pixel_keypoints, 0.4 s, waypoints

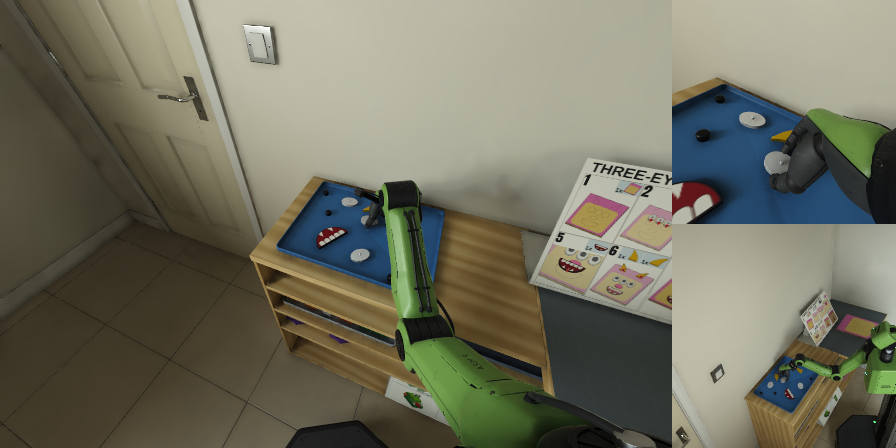R 102 -17 758, -27 60 75, 33 -67 66, 21, tips 16 20 124, 15 69 125, 6 44 72, -9 40 64. Base. Head -7 46. Camera 550, 0 -70 -72

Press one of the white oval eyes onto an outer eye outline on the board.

R551442486532490494535481482t500505499i501494499m500500495r500501496 B500500500
